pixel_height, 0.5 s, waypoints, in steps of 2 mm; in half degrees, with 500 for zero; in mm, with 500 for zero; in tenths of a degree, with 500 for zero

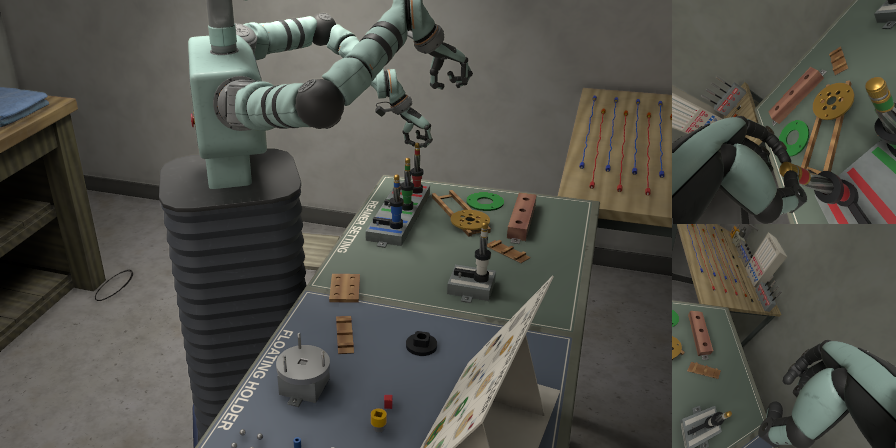R 227 560 1578, 0 100 0, 98 0 18, 14, tips 14 21 91, 14 58 92, 5 36 62. L 205 886 2022, -1 100 1, -96 -1 29, 3, tips 16 -27 90, 18 -49 92, 6 -37 57. Base. Camera 1952, -2 49 87, 100 3 0

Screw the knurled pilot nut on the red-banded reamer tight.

R449088696500500500501t500499500i500500500m500500500 L418146533499548499497t501485492i501515490m500499496 B500500500
